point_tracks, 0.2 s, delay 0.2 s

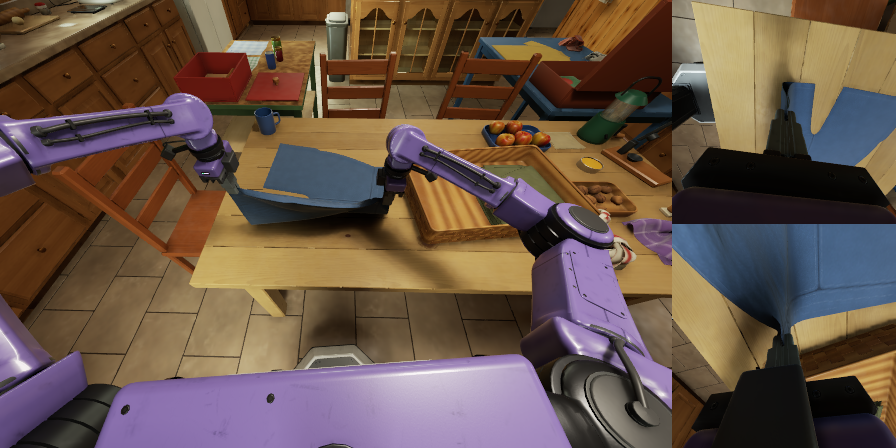R 158 -74 688, 0 52 85, 9 -85 52, 3. L -281 -98 610, 1 51 86, 10 -86 51, 3. Base. Camera 652, 0 -57 -82
0: (395.2, 170.6, 0.586)
1: (386.4, 201.9, 0.682)
2: (386.2, 195.8, 0.694)
10: (210.2, 152.7, 0.507)
11: (233.1, 183.9, 0.616)
12: (230.3, 190.3, 0.605)
base: (0.000, 0.000, 0.000)

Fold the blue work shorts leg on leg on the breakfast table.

0: (396.8, 155.6, 0.580)
1: (387.7, 189.0, 0.676)
2: (387.5, 183.4, 0.688)
10: (210.3, 123.3, 0.499)
11: (233.4, 160.3, 0.607)
12: (231.0, 165.7, 0.597)
